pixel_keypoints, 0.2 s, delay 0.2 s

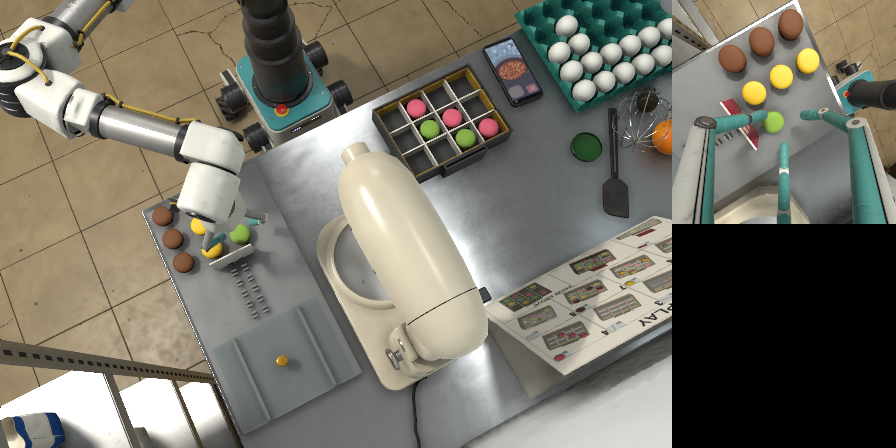R -204 -6 1175, -4 13 99, 54 -83 13, 57, tips 0 -35 199, 30 18 199, -30 18 199. Base. Camera 1189, -3 -28 -96

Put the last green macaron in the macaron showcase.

R390485515389519514409475513i500500500m500500500 B500500500
